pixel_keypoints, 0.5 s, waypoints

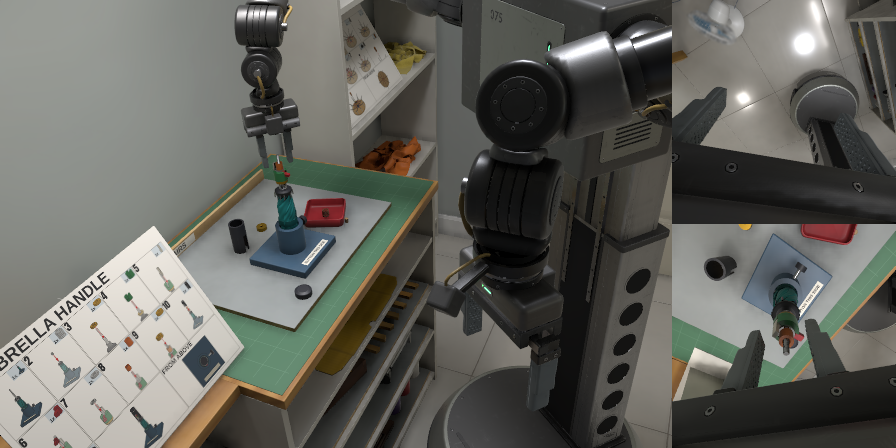R -126 -140 1372, 9 82 56, 95 -24 20, 42. L 180 144 688, 10 82 56, -37 -49 79, 110. Base. Camera 902, -10 -82 -56

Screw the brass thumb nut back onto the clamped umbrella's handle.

R417294513413376513441368513 L671569499 B500500500
